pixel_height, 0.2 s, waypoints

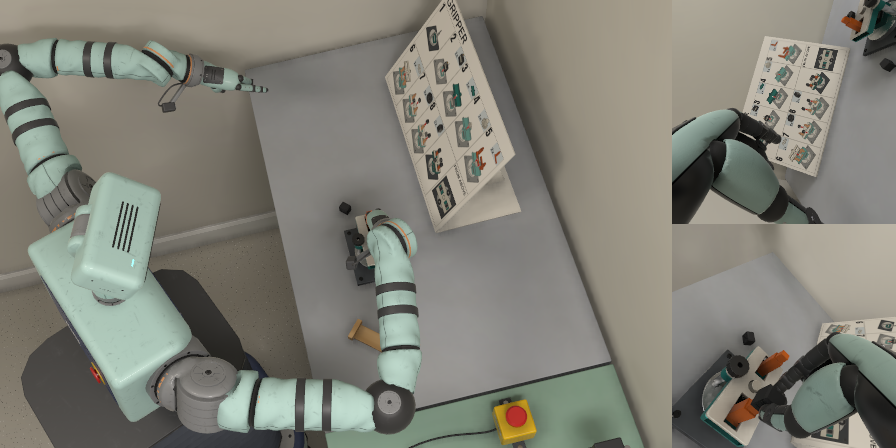R -39 1693 799, 0 100 -1, -17 1 99, 5, tips 13 26 104, 13 49 105, 6 38 53. L -310 1615 1116, 32 89 33, -94 26 22, 61, tips 13 11 103, 13 -89 104, 5 -37 63. Base. Camera 1838, -6 89 44, 100 7 0

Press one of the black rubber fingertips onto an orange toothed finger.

R377239141500500500495t501513496i502488495m500500500 L242089223500500500499t500500500i500500500m500500500 B500500500
